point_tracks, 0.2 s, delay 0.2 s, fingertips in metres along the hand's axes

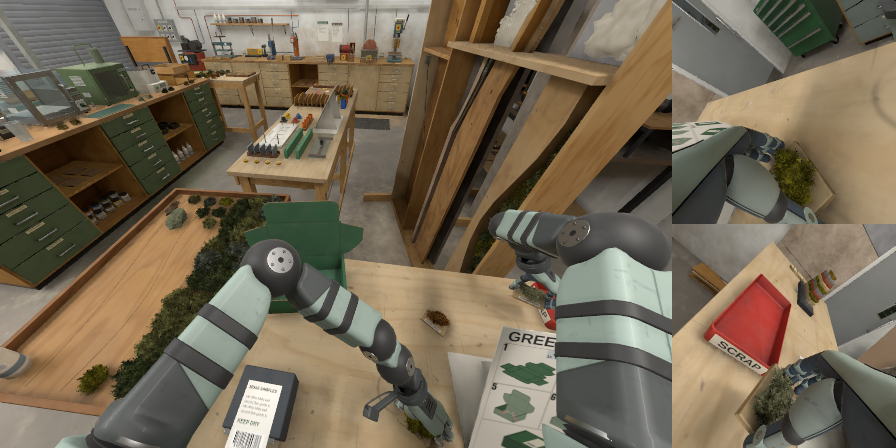R 535 190 615, 0 74 68, 86 35 -38, 69, tips 12 -1 105, 17 81 107, 3 79 106, -11 76 102. L 182 434 493, 1 72 69, -80 -41 44, 81, tips 12 10 103, 18 -89 104, 4 -90 105, -11 -90 102. Base. Head 0 43. Camera 665, 0 -73 -68
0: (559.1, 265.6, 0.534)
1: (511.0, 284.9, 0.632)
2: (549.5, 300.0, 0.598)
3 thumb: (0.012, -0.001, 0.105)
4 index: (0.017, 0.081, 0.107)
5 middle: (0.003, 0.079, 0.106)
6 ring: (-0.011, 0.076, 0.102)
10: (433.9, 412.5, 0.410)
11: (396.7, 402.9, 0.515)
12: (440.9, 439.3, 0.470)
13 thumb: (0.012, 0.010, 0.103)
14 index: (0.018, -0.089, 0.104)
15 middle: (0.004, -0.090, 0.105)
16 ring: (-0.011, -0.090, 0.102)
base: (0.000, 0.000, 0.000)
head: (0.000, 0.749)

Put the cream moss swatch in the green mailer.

0: (558.9, 265.5, 0.534)
1: (513.8, 285.9, 0.629)
2: (546.0, 298.6, 0.601)
3 thumb: (0.012, 0.007, 0.106)
4 index: (0.017, 0.079, 0.108)
5 middle: (0.004, 0.073, 0.105)
6 ring: (-0.011, 0.075, 0.103)
10: (433.8, 412.5, 0.410)
11: (397.1, 403.3, 0.514)
12: (440.0, 438.6, 0.471)
13 thumb: (0.012, 0.006, 0.104)
14 index: (0.018, -0.084, 0.105)
15 middle: (0.004, -0.085, 0.105)
16 ring: (-0.011, -0.084, 0.102)
